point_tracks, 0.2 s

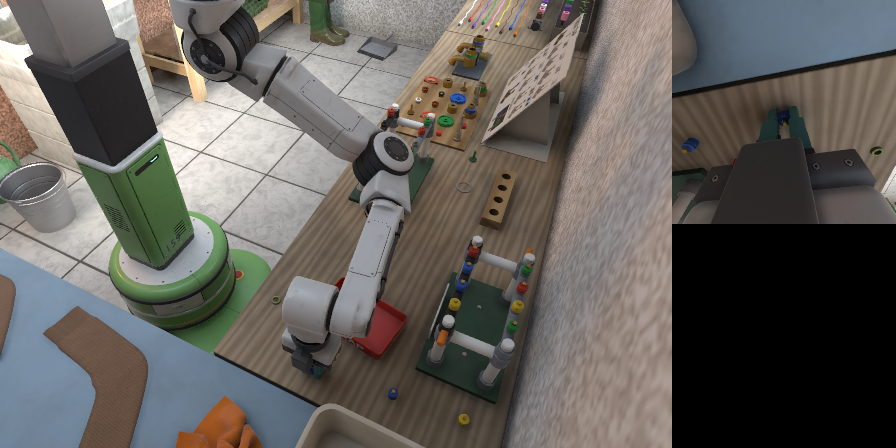R -44 275 862, -1 67 74, -90 -33 29, 18. Base. Camera 837, 1 -68 -74
0: (310.4, 335.8, 0.774)
1: (320.9, 370.4, 0.857)
2: (303.6, 362.2, 0.868)
base: (0.000, 0.000, 0.000)

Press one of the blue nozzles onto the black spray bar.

0: (310.3, 335.7, 0.774)
1: (316.9, 368.4, 0.859)
2: (307.6, 364.0, 0.865)
